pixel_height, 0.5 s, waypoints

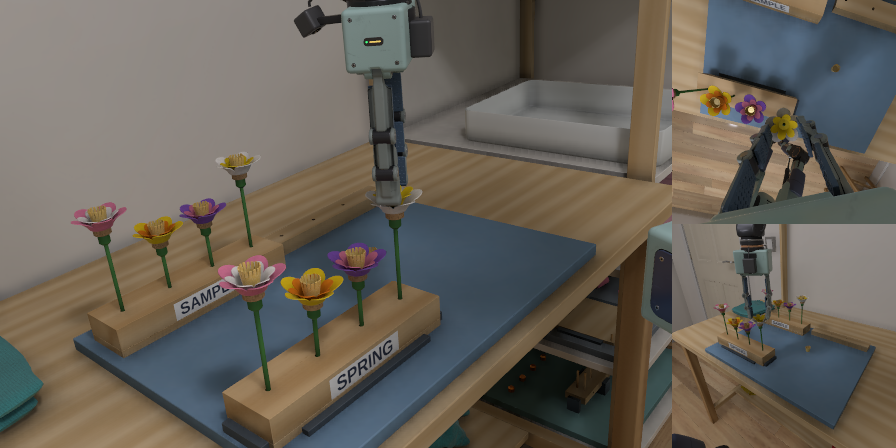R 35 258 712, 0 100 0, 22 0 98, 46. Base. Camera 470, -4 40 92, 99 10 0

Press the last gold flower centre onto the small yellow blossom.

R390169217500500500509 B500500500
